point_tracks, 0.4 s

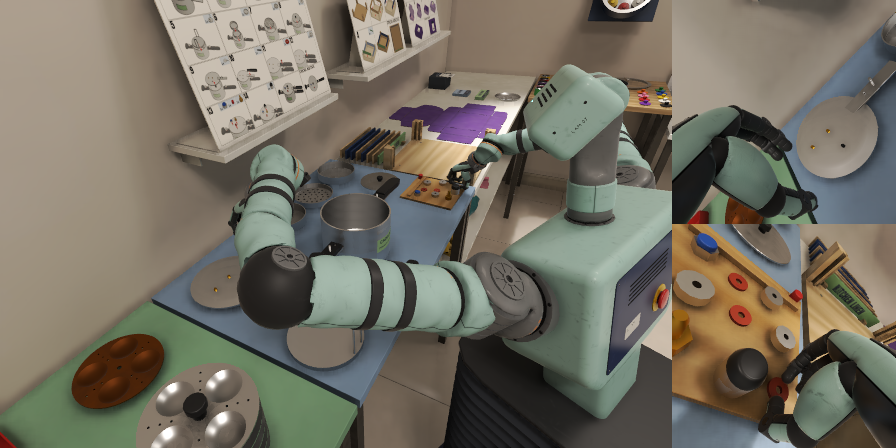R 428 -127 1359, 5 83 56, -60 -42 68, 8, tips 14 24 90, 15 53 91, 5 37 58. L -172 25 815, 5 83 56, 88 23 -42, 44, tips 12 -11 105, 17 -67 105, 3 -68 105. Base. Camera 685, -5 -83 -56
0: (460.7, 155.3, 1.292)
1: (459.7, 188.2, 1.350)
2: (453.2, 185.4, 1.369)
3: (0.014, 0.024, 0.090)
4: (0.015, 0.053, 0.091)
5: (0.005, 0.037, 0.058)
10: (243.3, 184.9, 0.747)
11: (265.8, 238.8, 0.801)
12: (241.9, 231.3, 0.828)
13: (0.012, -0.011, 0.105)
14: (0.017, -0.067, 0.105)
15: (0.003, -0.068, 0.105)
base: (0.000, 0.000, 0.000)

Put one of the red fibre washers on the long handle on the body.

0: (460.9, 153.9, 1.290)
1: (458.9, 186.6, 1.350)
2: (454.3, 184.6, 1.364)
3: (0.014, 0.027, 0.089)
4: (0.015, 0.050, 0.090)
5: (0.005, 0.037, 0.055)
10: (243.4, 184.8, 0.748)
11: (265.9, 238.6, 0.802)
12: (242.0, 231.2, 0.829)
